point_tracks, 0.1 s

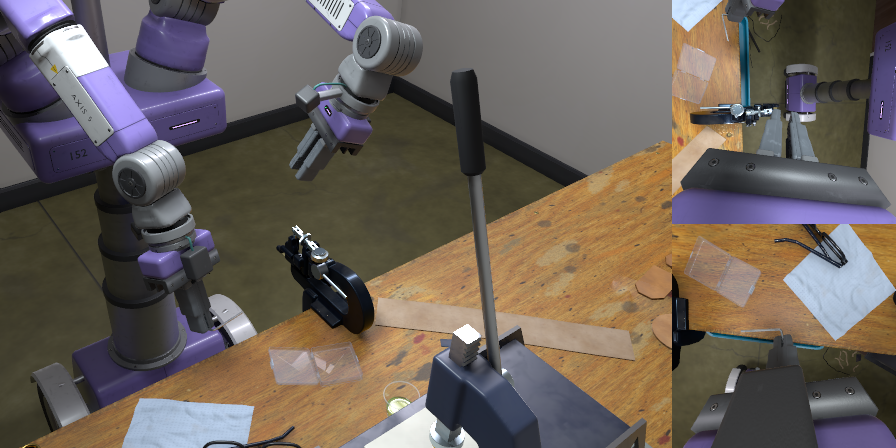R -190 136 970, 22 91 36, -58 42 -70, 1. L -47 -83 1027, -51 66 55, -43 -75 51, 13. Camera 765, 4 -81 -58
0: (173.2, 243.6, 0.927)
1: (204.7, 316.7, 0.978)
2: (193.8, 324.5, 0.963)
10: (345.5, 105.4, 0.961)
11: (298.7, 158.8, 1.035)
12: (307.6, 174.4, 1.019)

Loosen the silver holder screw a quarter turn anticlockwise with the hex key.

0: (172.2, 225.3, 0.941)
1: (210.6, 299.0, 0.981)
2: (201.0, 306.2, 0.967)
10: (348.1, 112.0, 0.961)
11: (296.1, 164.5, 1.027)
12: (307.5, 180.5, 1.015)
